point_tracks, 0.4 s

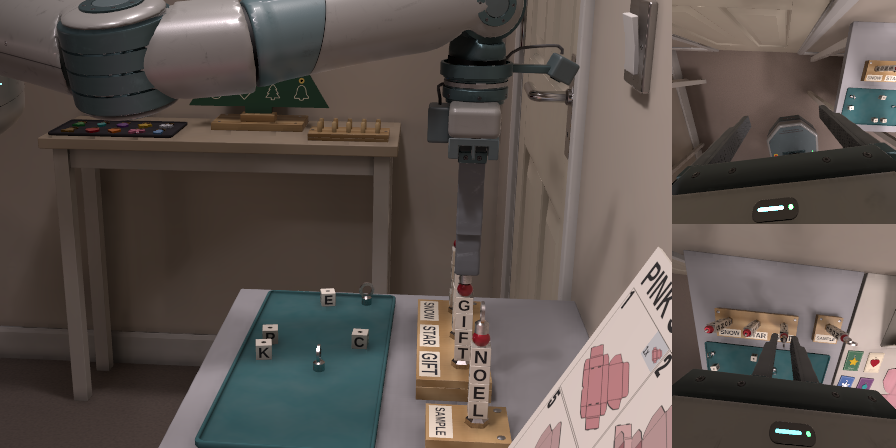R 136 35 985, 0 96 29, -13 29 -95, 24. L 80 -278 1430, -1 96 30, 9 30 -95, 128. Camera 468, 0 -96 -29
0: (471.8, 142.4, 0.950)
1: (466.5, 249.9, 1.005)
2: (466.5, 263.5, 0.964)
10: (390.1, -45.9, 1.395)
11: (395.6, 43.0, 1.360)
12: (381.6, 32.1, 1.501)

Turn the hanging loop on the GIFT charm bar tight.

0: (471.5, 143.3, 0.950)
1: (464.8, 250.6, 1.006)
2: (467.4, 264.4, 0.964)
10: (390.0, -45.9, 1.395)
11: (395.6, 42.9, 1.360)
12: (381.6, 32.1, 1.501)
